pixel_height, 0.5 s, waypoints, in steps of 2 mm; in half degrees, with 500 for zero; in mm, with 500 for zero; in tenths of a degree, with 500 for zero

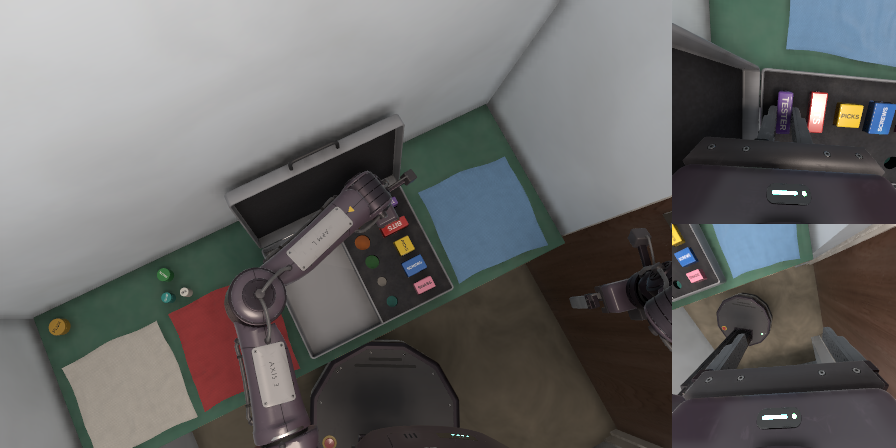R 505 977 43, 0 100 0, 97 0 24, 110. L 118 1229 267, 23 97 12, 44 0 -90, 19. Base. Camera 2110, 0 98 18, 100 0 0

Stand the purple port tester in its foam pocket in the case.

R606293567 L383205440500500500498 B500500500
